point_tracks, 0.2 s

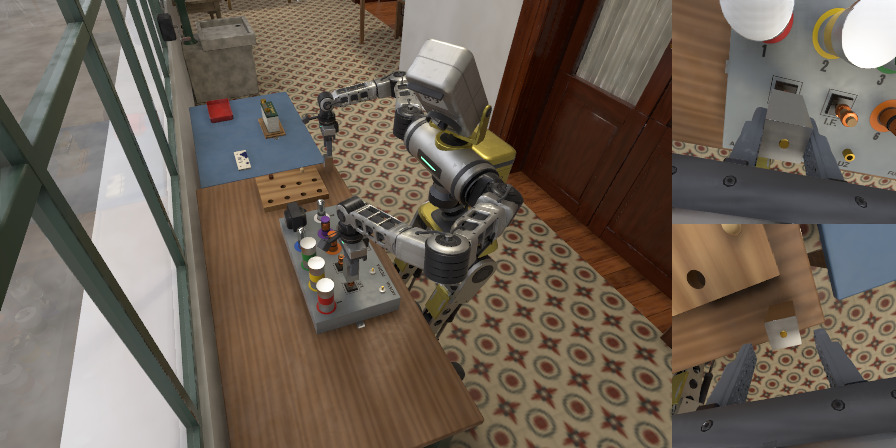R -34 -316 1667, 2 73 69, -20 -67 71, 59. L 43 119 1130, 2 73 68, -32 -64 69, 35. Base. Camera 1020, -2 -73 -69
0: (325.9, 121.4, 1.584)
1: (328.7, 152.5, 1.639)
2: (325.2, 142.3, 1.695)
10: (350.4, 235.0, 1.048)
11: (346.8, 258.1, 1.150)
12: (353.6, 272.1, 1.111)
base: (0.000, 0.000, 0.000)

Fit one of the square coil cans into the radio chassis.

0: (325.9, 121.4, 1.584)
1: (328.7, 152.5, 1.638)
2: (325.2, 142.3, 1.695)
10: (350.4, 241.3, 1.065)
11: (348.8, 267.9, 1.154)
12: (351.3, 273.0, 1.140)
